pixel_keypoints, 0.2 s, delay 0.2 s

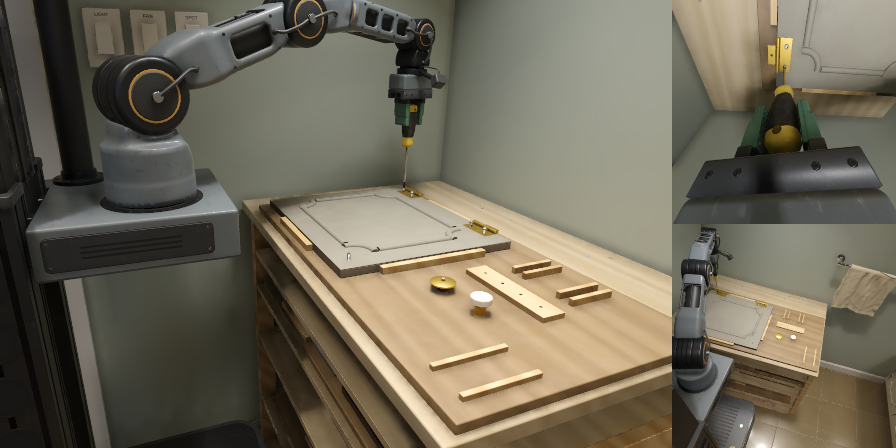R 174 -249 1164, -2 94 33, -79 18 -58, 33. Base. Camera 362, 1 -94 -33

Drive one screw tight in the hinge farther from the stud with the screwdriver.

R574264498569342494570343503 B500500500
